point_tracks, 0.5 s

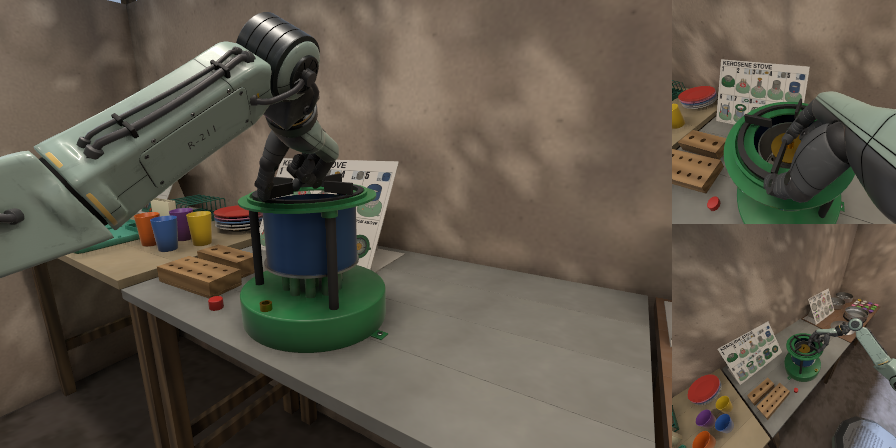R -89 -62 631, -39 70 60, 61 -29 74, 34, tips 21 19 148, 19 91 150, 8 54 76, -14 52 68. Base. Camera 357, -3 -97 -25
0: (306.6, 124.7, 0.560)
1: (269.4, 189.6, 0.611)
2: (292.7, 182.6, 0.651)
3: (0.021, 0.019, 0.148)
4: (0.019, 0.091, 0.150)
5: (0.008, 0.054, 0.076)
6: (-0.014, 0.052, 0.068)
base: (0.000, 0.000, 0.000)

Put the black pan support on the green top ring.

0: (306.1, 124.9, 0.560)
1: (268.6, 189.9, 0.611)
2: (292.8, 182.6, 0.653)
3: (0.020, 0.017, 0.148)
4: (0.020, 0.093, 0.150)
